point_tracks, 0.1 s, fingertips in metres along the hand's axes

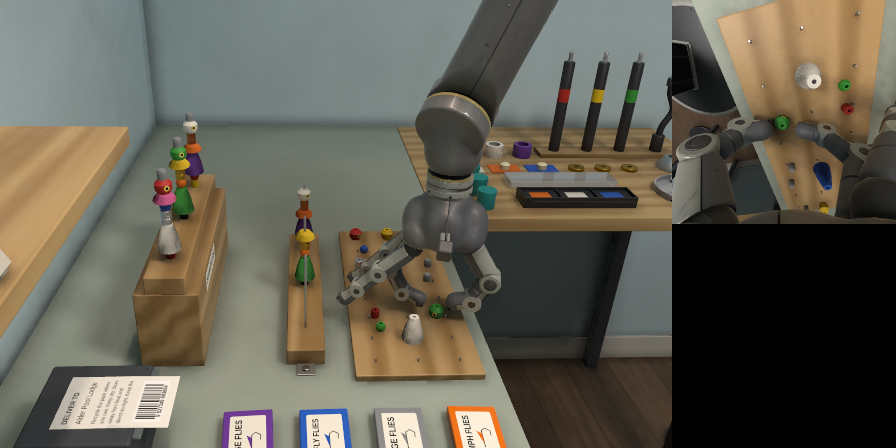R 141 114 922, -3 89 45, -98 -12 18, 27, tips 0 -26 157, 30 125 157, 0 24 160, -30 122 159. Camera 538, 2 -89 -45
0: (443.1, 228.6, 0.868)
1: (451.0, 305.7, 0.918)
2: (418.1, 301.1, 0.926)
3 thumb: (0.000, -0.026, 0.157)
4 index: (0.030, 0.125, 0.157)
5 middle: (0.000, 0.024, 0.160)
6 ring: (-0.030, 0.122, 0.159)

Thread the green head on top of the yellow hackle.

0: (443.4, 233.4, 0.871)
1: (451.2, 310.0, 0.921)
2: (418.2, 305.3, 0.929)
6 ring: (-0.030, 0.125, 0.156)
